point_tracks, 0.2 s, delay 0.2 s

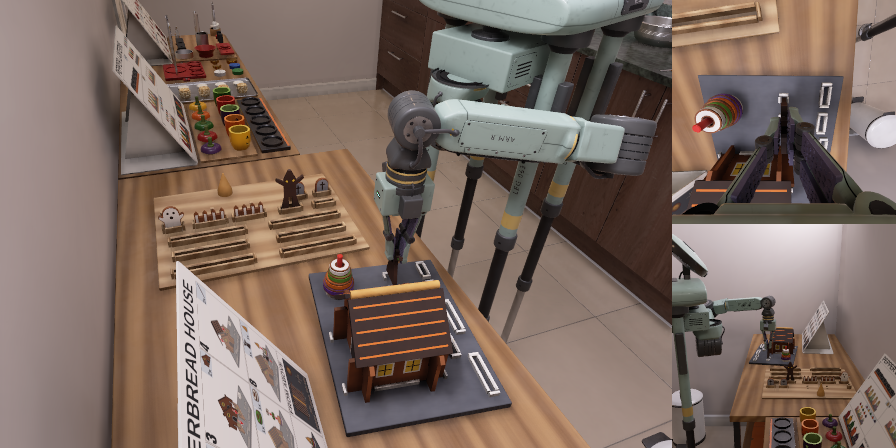R 106 45 831, -3 80 59, 98 -10 19, 7. Base. Camera 618, 3 -81 -59
0: (402.3, 191.3, 0.760)
1: (387.1, 249.1, 0.829)
2: (401.7, 247.5, 0.834)
base: (0.000, 0.000, 0.000)

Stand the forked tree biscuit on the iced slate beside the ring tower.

0: (400.6, 197.4, 0.767)
1: (385.7, 254.6, 0.835)
2: (400.8, 252.8, 0.840)
